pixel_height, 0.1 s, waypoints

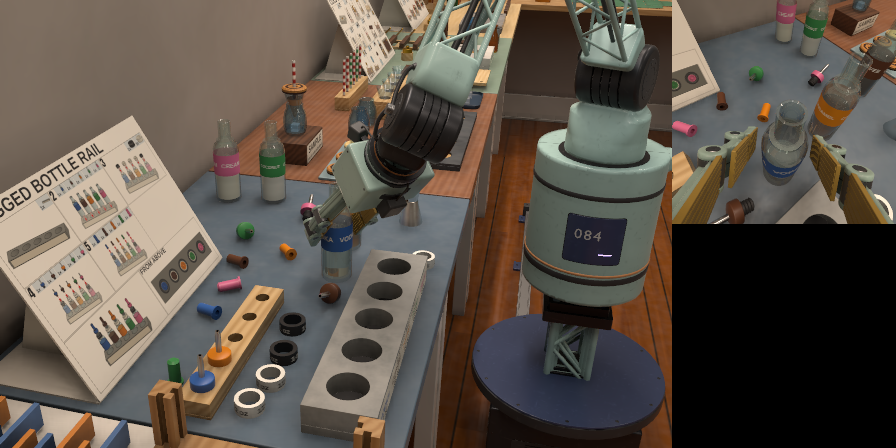R 1 568 1140, -34 74 58, 87 0 50, 76. Base. Camera 665, 0 44 90, 100 0 0

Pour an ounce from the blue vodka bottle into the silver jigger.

R336226097499501500464 B500500500
